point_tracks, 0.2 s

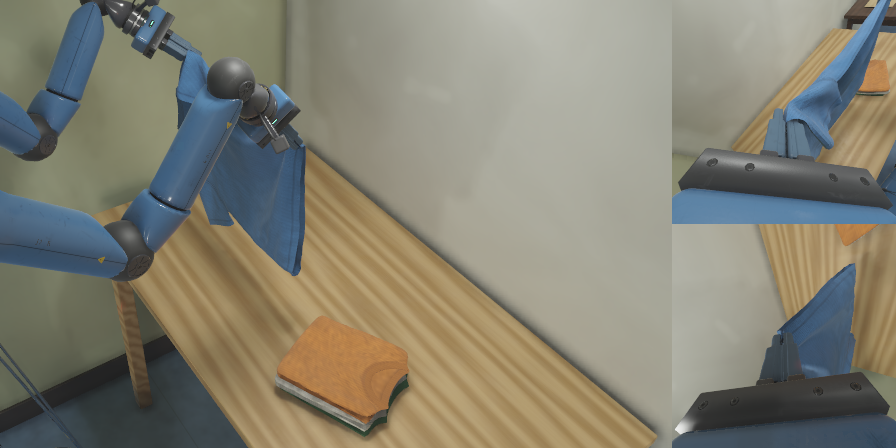R -80 -157 1293, 38 30 88, -72 70 7, 3. L -310 -362 1521, 81 48 33, -34 85 -40, 6. Base. Camera 2016, 6 -77 -64
0: (261.1, 109.5, 1.187)
1: (295.9, 133.9, 1.292)
2: (287.1, 142.5, 1.293)
10: (142.3, 24.8, 1.481)
11: (189.8, 60.9, 1.516)
12: (194.8, 51.7, 1.526)
base: (0.000, 0.000, 0.000)

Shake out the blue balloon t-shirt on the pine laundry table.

0: (261.1, 109.4, 1.187)
1: (295.9, 133.8, 1.292)
2: (287.1, 142.6, 1.293)
10: (142.3, 24.7, 1.481)
11: (189.9, 60.6, 1.516)
12: (194.7, 51.9, 1.526)
